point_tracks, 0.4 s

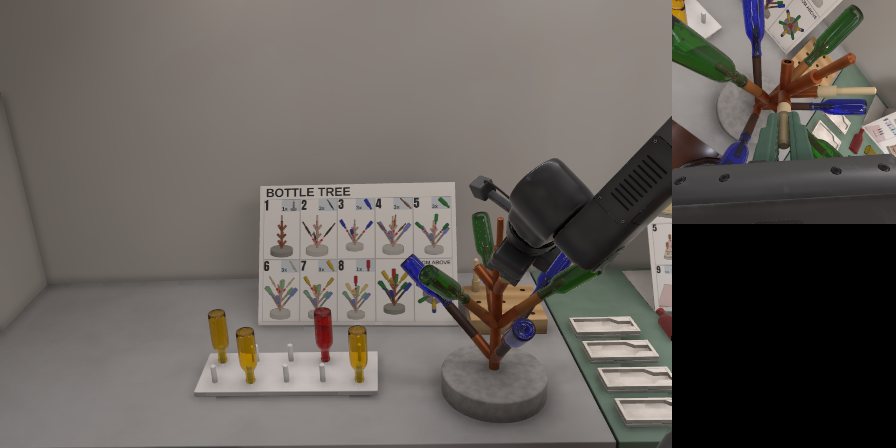R 263 67 982, 3 44 90, 63 -71 32, 10. Base. Camera 712, -5 -93 -37
0: (529.0, 233.5, 0.874)
1: (504.8, 274.5, 0.977)
2: (515.4, 260.2, 0.987)
base: (0.000, 0.000, 0.000)

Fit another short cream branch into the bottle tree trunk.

0: (527.6, 236.8, 0.884)
1: (504.0, 276.5, 0.987)
2: (513.6, 263.6, 0.996)
